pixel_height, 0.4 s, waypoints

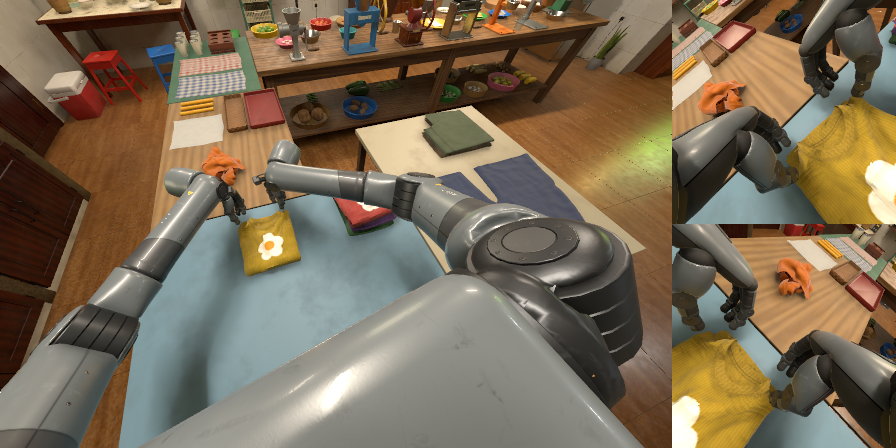R -201 610 495, 4 96 -29, -56 26 79, 31, tips 17 23 124, 26 71 125, 6 71 125, -15 71 121. L -328 614 439, 15 96 -25, 7 -26 -96, 32, tips 17 -22 124, 26 -71 125, 6 -71 125, -15 -72 121. Base. Camera 684, 0 83 55, 100 0 0

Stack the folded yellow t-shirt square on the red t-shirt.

R277200083507496501509t500496500i501505500m500504500r499504500 L236213079506503503508t500504500i501496500m500496500r499496500
